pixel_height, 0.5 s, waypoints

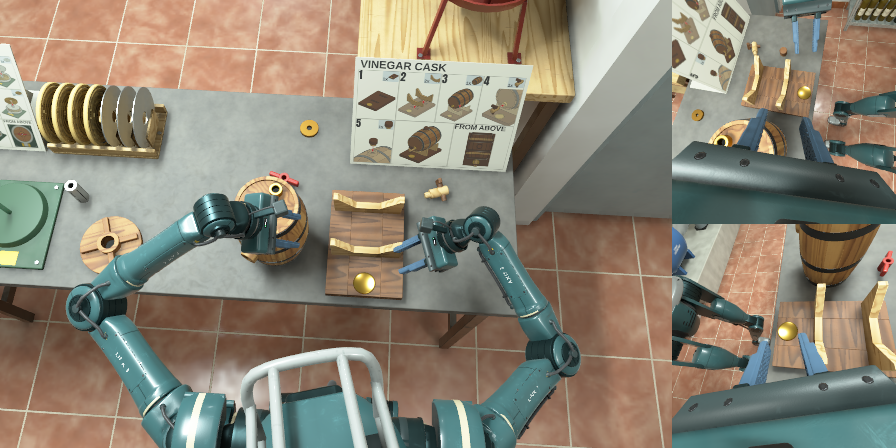R 149 1209 375, -70 71 -14, -20 0 98, 40. L -87 1066 391, 58 80 16, -5 23 -97, 46. Base. Camera 1377, 0 93 36, 100 0 0

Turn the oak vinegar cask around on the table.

R402259168500500500500 L283207297474445524500 B500500500
